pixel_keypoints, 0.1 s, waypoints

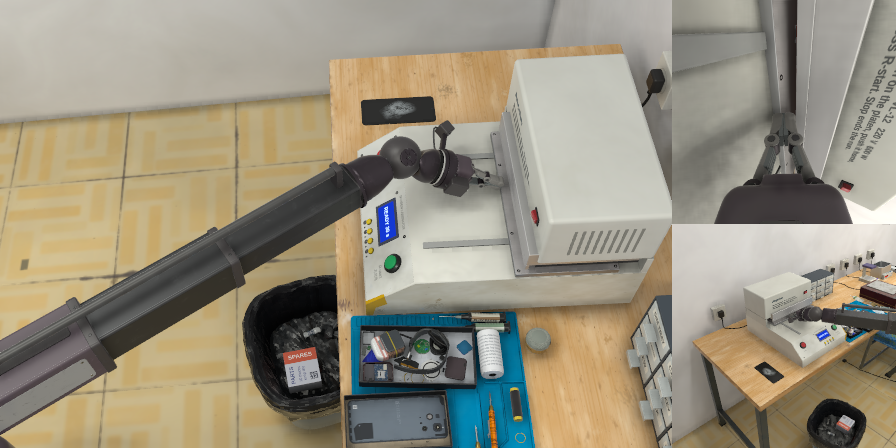R 289 -75 1449, 92 20 35, 40 -52 -76, 0. Camera 2067, -5 -55 -84

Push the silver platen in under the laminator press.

R590410495643440497652426492
